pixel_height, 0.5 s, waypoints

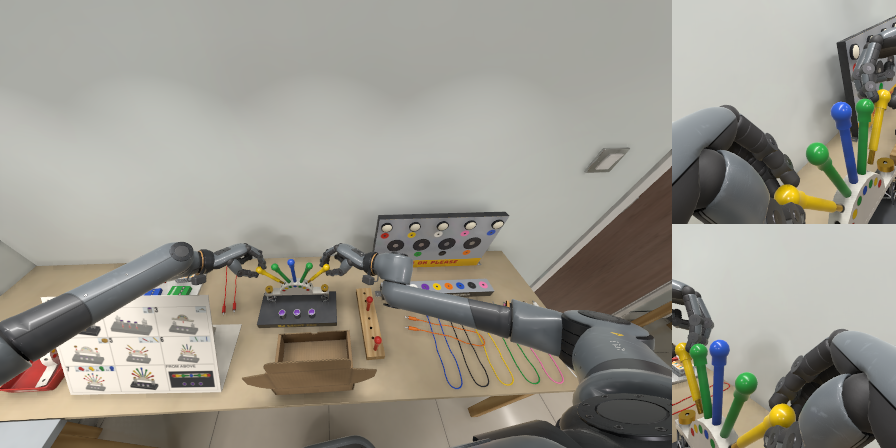R -27 564 425, -66 75 -1, -45 -38 81, 11, tips 17 33 122, 25 62 124, 6 59 124, -14 42 56. L -239 562 417, 49 87 3, -47 29 -83, 13, tips 17 -32 123, 25 -61 125, 6 -61 124, -14 -42 56. Base. Camera 783, 0 67 74, 100 0 0

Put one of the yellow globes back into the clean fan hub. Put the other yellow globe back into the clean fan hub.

R324268209500500500489t503522491i499485494m500491495r500500500 L260270212500500500487t502475491i499516494m500513494r500500500 B500500500
